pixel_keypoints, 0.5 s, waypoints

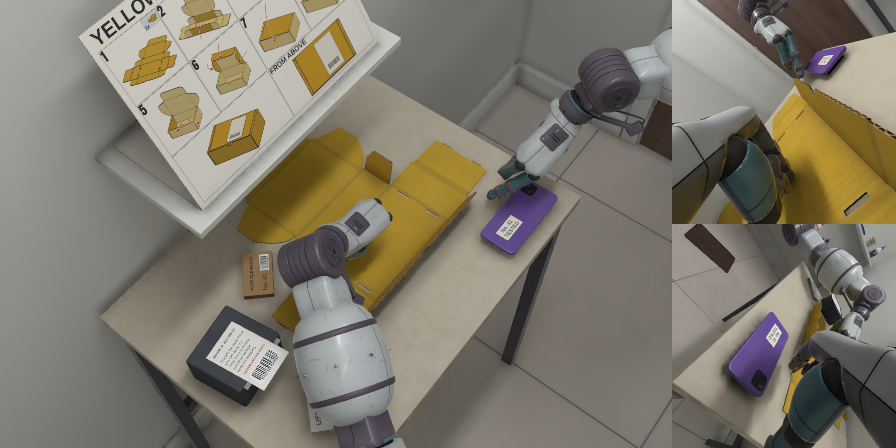R 341 -105 1562, -25 18 95, -66 69 -30, 85, tips 21 -14 152, 22 129 152, 8 54 93. L 50 18 1536, -2 14 99, -67 73 -12, 0, tips 29 -51 101, 28 -54 152, 8 -54 93. Base. Camera 1338, -5 -53 -85

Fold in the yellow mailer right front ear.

R680405509667400509634458508t500500500i500500500m500501500 L530507511522526510530514510t500496499i498502499m500500500 B500500500
